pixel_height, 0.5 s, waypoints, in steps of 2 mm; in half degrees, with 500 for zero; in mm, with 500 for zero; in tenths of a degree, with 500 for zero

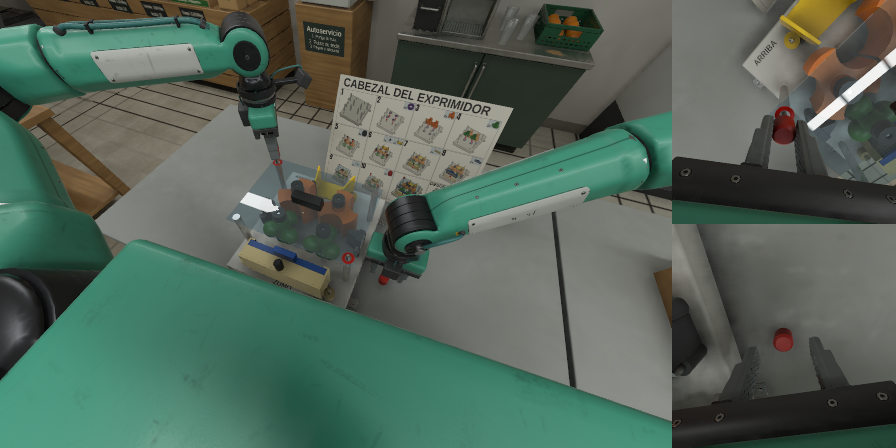R 119 515 197, 1 100 0, 93 -1 -37, 52. L -146 369 446, 0 100 0, 20 0 -98, 23. Base. Camera 1387, 0 84 54, 100 0 0

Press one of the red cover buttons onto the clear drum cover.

R386271436 L275156499500500500477 B500500500
